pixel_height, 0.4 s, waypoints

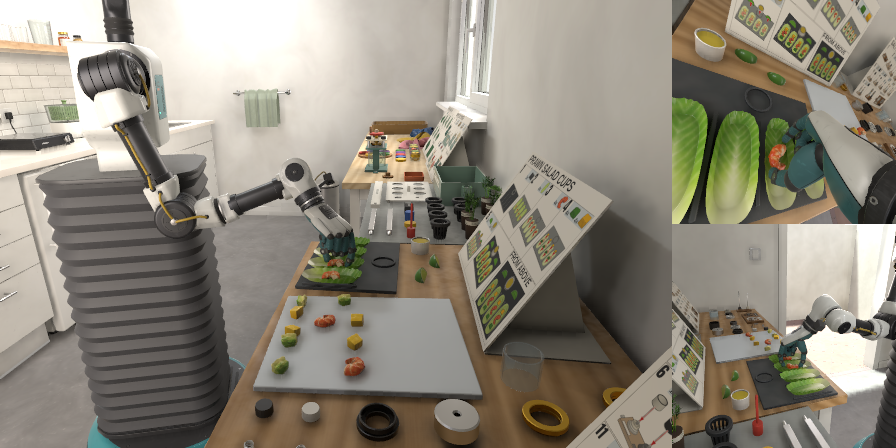R -6 407 942, 0 100 0, 80 0 -60, 28, tips 15 17 124, 15 77 126, 6 44 66, -10 42 58, -22 42 52. Base. Camera 434, -1 32 95, 100 2 0

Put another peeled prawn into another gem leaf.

R336252046500500500499t500499500i500499500m500500508r500500505l501497506 B500500500
